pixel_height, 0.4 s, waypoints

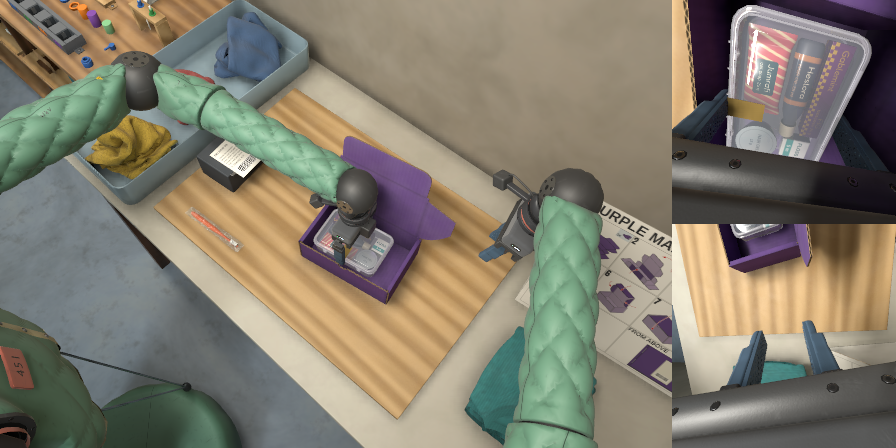R 278 845 415, -31 95 9, 53 10 84, 40. L 26 1035 523, 0 100 0, 54 0 84, 106. Base. Camera 1108, -1 88 48, 100 1 0

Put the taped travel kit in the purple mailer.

R491244262500500500500 L353244052500501500504 B500500500
